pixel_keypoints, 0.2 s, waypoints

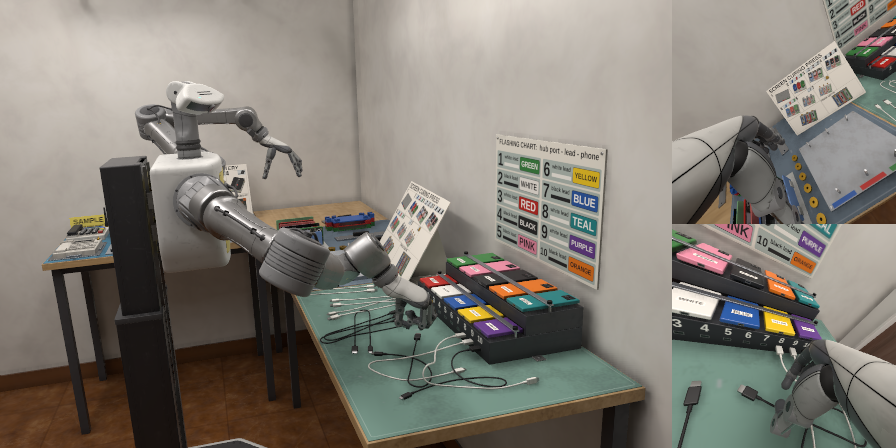R 192 255 1363, 7 93 37, 95 5 -30, 6, tips 17 34 122, 19 67 124, 6 47 80, -11 43 71. L -194 -178 2007, 5 97 24, -97 11 -22, 104, tips 9 10 133, 25 -112 135, 6 -113 135, -11 -113 131. Base. Camera 633, -5 -97 -24

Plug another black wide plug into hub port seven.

R576590502571654502582655502t500501500i499500499m500500500r500500500 L443375500428427500462423500 B500500500
